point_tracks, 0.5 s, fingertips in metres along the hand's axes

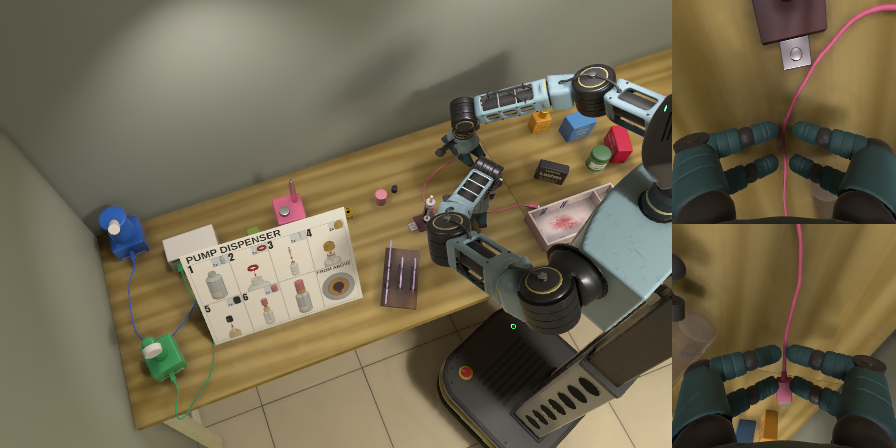R 362 -201 1685, 19 34 92, -59 -71 39, 3, tips 19 -10 109, 19 10 109, -19 13 111, -19 -13 111. L 369 -23 1658, -1 47 88, -15 -87 46, 11, tips 19 15 108, 19 -13 108, -19 -13 108, -19 13 108. Base. Camera 1472, -3 -46 -89
0: (462.2, 132.5, 1.575)
1: (464.7, 155.4, 1.681)
2: (459.3, 150.0, 1.690)
3 thumb: (0.019, -0.010, 0.109)
4 index: (0.019, 0.010, 0.109)
5 middle: (-0.019, 0.013, 0.111)
6 ring: (-0.019, -0.013, 0.111)
10: (476.0, 192.8, 1.552)
11: (465.1, 210.1, 1.665)
12: (467.9, 219.7, 1.650)
13 thumb: (0.019, 0.015, 0.108)
14 index: (0.019, -0.013, 0.108)
15 middle: (-0.019, -0.013, 0.108)
16 ring: (-0.019, 0.013, 0.108)
base: (0.000, 0.000, 0.000)

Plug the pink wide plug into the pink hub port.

0: (462.1, 132.5, 1.575)
1: (464.7, 155.4, 1.681)
2: (459.2, 150.1, 1.690)
5 middle: (-0.019, -0.011, 0.085)
6 ring: (-0.019, 0.011, 0.085)
10: (475.7, 194.1, 1.558)
11: (464.9, 211.5, 1.670)
12: (467.4, 220.3, 1.657)
13 thumb: (0.019, 0.010, 0.109)
14 index: (0.019, -0.010, 0.109)
15 middle: (-0.019, -0.010, 0.109)
16 ring: (-0.019, 0.009, 0.109)
